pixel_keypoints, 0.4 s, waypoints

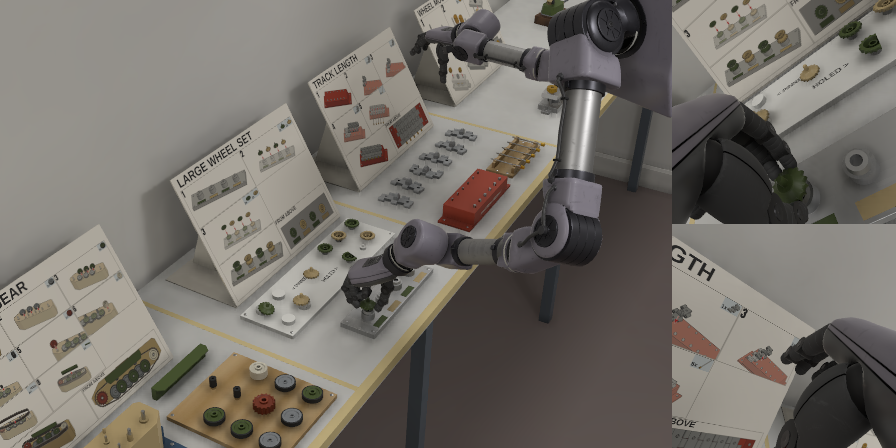R 241 -411 2556, -18 63 75, -55 -70 45, 96, tips 15 -12 123, 26 105 124, 5 106 125, -16 106 122, -40 102 103. L 65 160 2018, -4 83 55, 90 27 -34, 27, tips 15 -25 124, 22 -68 126, 5 -67 125, -12 -42 56, -28 -40 51. Base. Camera 1274, 1 -84 -54

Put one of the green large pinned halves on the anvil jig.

R604207500605282500579240500 L535550501539623503524616501t502485496i499509498m500506498r500501500l500500501 B500500500
